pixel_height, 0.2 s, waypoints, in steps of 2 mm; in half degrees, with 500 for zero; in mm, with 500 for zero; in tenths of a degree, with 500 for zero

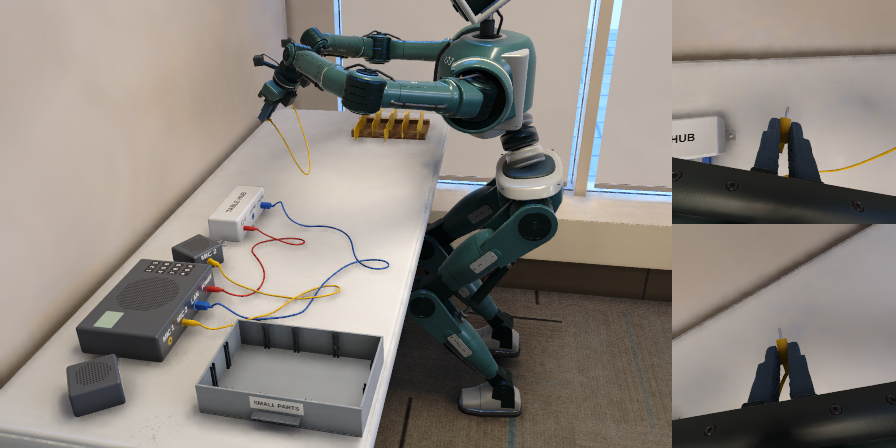R -175 577 1945, -47 83 31, 53 -2 85, 11. L -214 563 1729, -50 81 30, 51 0 86, 10. Base. Camera 1525, -2 46 89, 100 4 0

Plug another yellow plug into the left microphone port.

R284096474500500500489 L264115481500500500490 B500521502
